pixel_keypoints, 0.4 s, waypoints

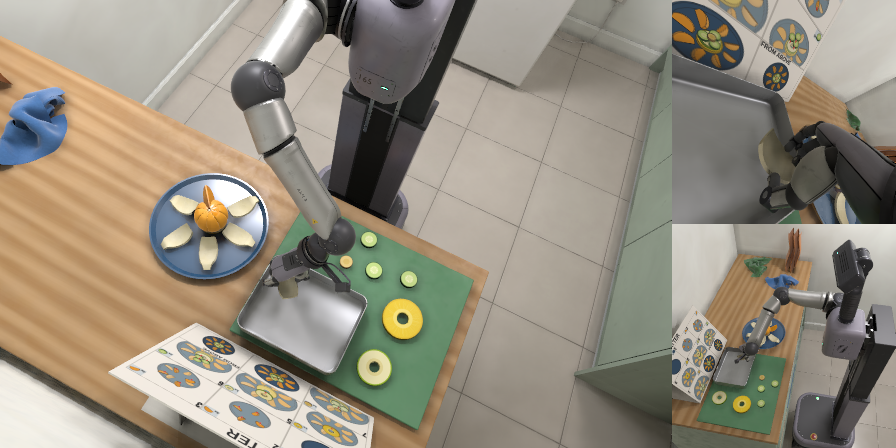R -105 126 996, -9 42 90, -97 17 -18, 21, tips 13 16 91, 14 62 92, 5 37 58, -8 35 51. Base. Camera 1016, 10 -42 -90

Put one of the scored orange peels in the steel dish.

R450567539456592533444596536t500505499i500495499m500500501r500500500 B500501500
